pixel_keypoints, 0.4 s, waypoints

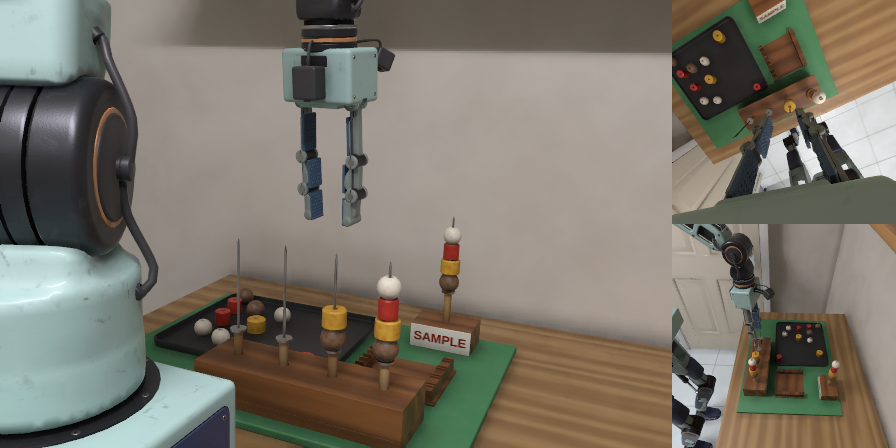R -5 -25 799, 2 96 29, 82 15 -55, 43. Base. Camera 1256, 3 -98 -22

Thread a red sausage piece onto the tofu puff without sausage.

R441376646428499636462510642 B500500500
